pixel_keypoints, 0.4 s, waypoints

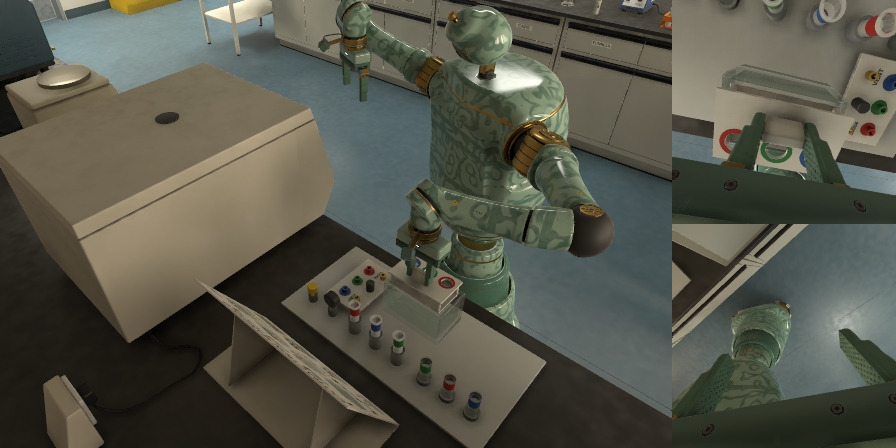R 54 -389 1443, 3 77 64, -36 -59 72, 110. L 189 115 1137, 3 77 64, -72 -42 55, 39. Base. Camera 990, -3 -77 -64

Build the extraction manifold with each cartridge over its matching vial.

R517235500 L591533524575583517592599525 B500500500
